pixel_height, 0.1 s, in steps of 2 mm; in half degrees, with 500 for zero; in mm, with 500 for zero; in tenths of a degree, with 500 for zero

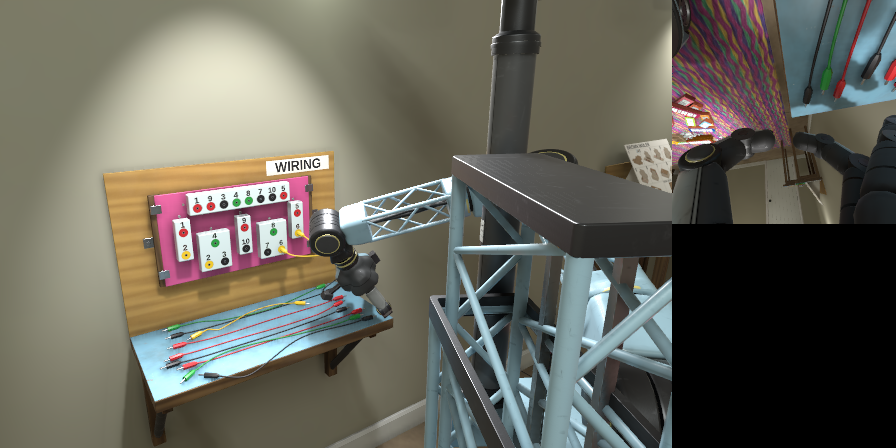R 105 538 1058, 47 82 33, -38 -15 91, 21, tips 0 -23 158, 30 125 157, 0 21 160, -30 125 157. Base. Camera 1342, 0 29 96, 100 1 0

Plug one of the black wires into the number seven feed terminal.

R376305397500498500499t500500500i500500500m500500500r500500500 B500500500
